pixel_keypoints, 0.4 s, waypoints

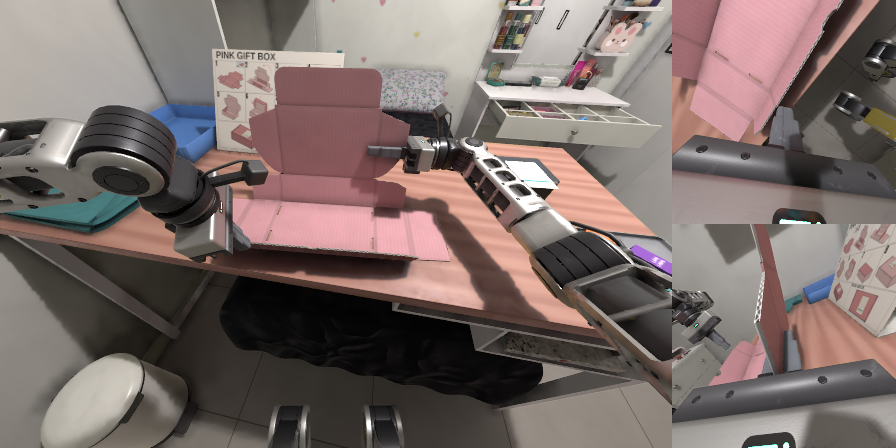R 83 -168 509, -99 -8 7, 10 -56 82, 2. L -162 32 385, 10 46 88, 22 86 -47, 0. Base. Head 0 46. Camera 385, 0 -70 -72

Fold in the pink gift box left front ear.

R589393500535391507535388496 L341510635391565581389553583 B500500500
